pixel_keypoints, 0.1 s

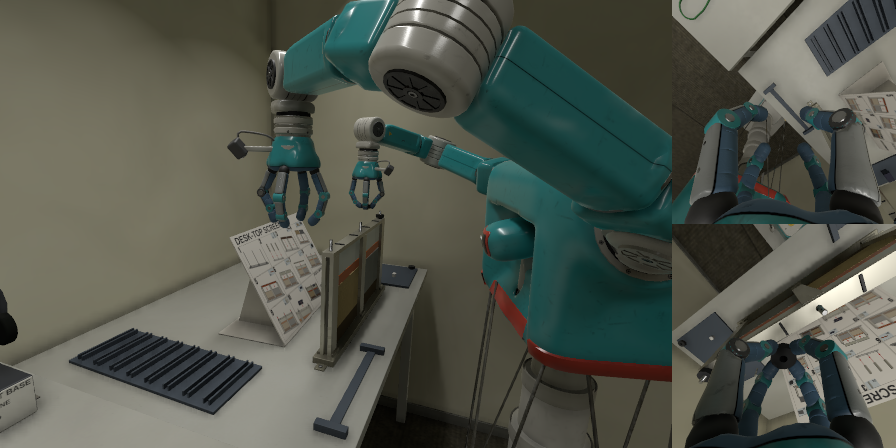R 87 -56 1059, -4 98 20, -99 -6 12, 20, tips 0 -18 122, 17 0 122, 0 16 121, -16 0 122. L -69 -12 585, -3 98 19, -96 -8 27, 50, tips 0 32 123, 32 0 123, 0 -32 123, -32 0 123. Base. Camera 477, 3 -98 -19

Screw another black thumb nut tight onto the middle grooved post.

R529407483531470486523470481t500516491i475500484m500476484r524500485 L457375500438486499476490501t500500500i500500500m500500500r500500500
